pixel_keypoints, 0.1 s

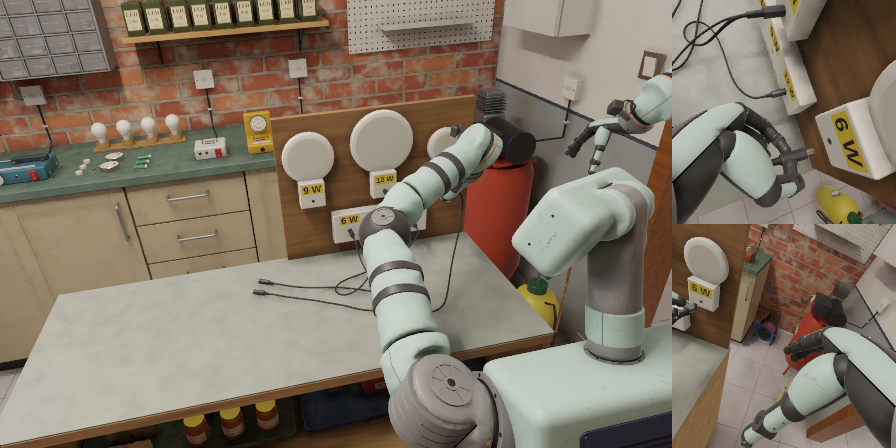R 504 -130 974, -33 82 47, 0 -50 87, 81, tips 13 -10 103, 18 89 104, 3 90 105. L 287 -78 1131, 42 8 90, 66 -72 -24, 3, tips 15 -26 91, 16 -45 93, 6 -38 53. Base. Camera 677, -6 -87 -50

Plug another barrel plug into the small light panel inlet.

R777323499754419499732391499 L606438501620446502616453500t503483491i504516488m500500500 B500500500
